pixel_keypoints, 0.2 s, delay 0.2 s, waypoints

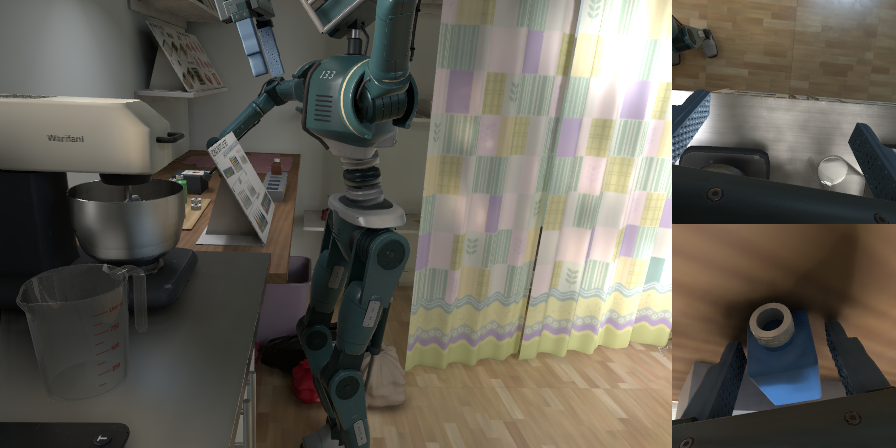R -360 -119 1852, 31 74 59, -71 -23 67, 63. L -102 -236 732, 27 93 26, -8 29 -95, 110. Base. Camera 1321, 5 -95 -30

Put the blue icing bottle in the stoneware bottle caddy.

R392414500410454505401450495 L407144500422264500440266500 B499500500
